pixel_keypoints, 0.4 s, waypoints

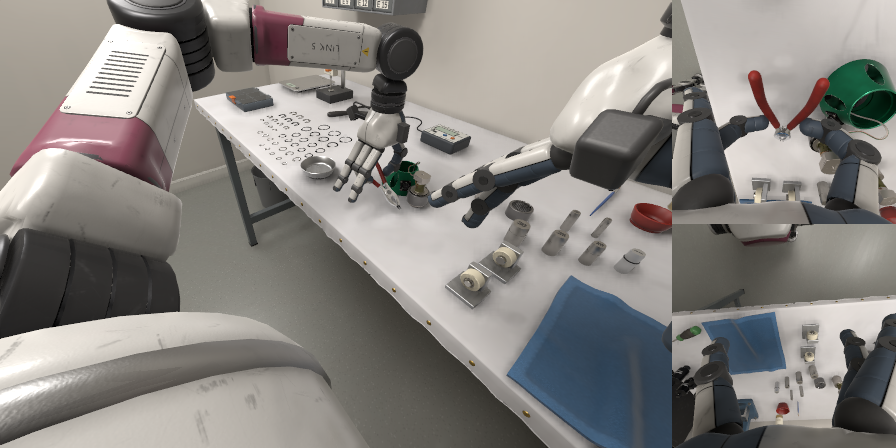R 175 29 217, 0 75 66, -60 -53 60, 126, tips 0 -76 145, 23 102 129, 0 74 147, -23 102 129. L 89 -97 594, -1 75 66, 80 -39 46, 32, tips 0 26 129, 23 -91 139, 0 -24 131, -23 -88 140. Camera 385, 0 -75 -66

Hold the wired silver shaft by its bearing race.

R854318513838657524643482503t500509500i500500500m500492500r500500500 L549342489548422486534431498t500498499i500497497m500504498r500503501
